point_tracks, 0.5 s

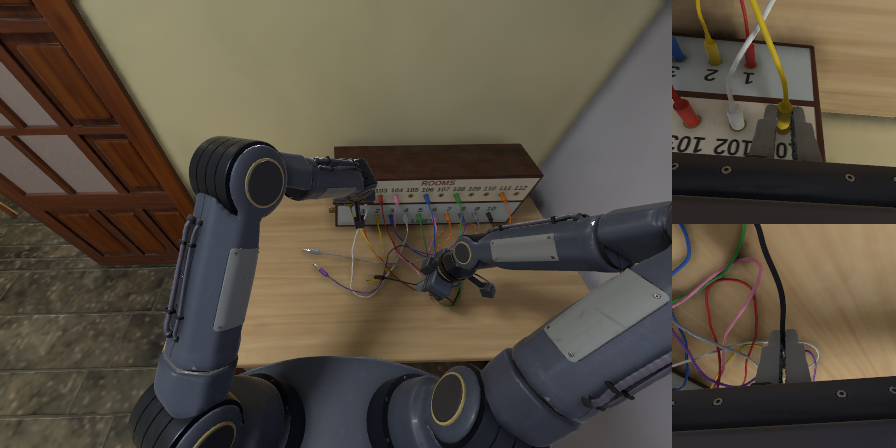R 224 162 710, -23 49 84, -47 70 -54, 3. L 45 -66 821, -2 15 99, -100 2 -2, 13. Base. Head 0 52. Camera 773, 0 -61 -79
0: (446.6, 269.0, 0.609)
1: (421.6, 281.4, 0.716)
2: (418.9, 288.6, 0.704)
10: (353.1, 190.6, 0.702)
11: (344.3, 201.5, 0.820)
12: (355.1, 201.3, 0.821)
base: (0.000, 0.000, 0.000)
head: (0.001, 0.909)

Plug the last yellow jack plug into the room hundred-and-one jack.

0: (446.5, 268.8, 0.610)
1: (421.4, 281.8, 0.716)
2: (419.1, 288.0, 0.705)
10: (352.0, 185.0, 0.714)
11: (345.9, 195.9, 0.833)
12: (352.4, 195.8, 0.833)
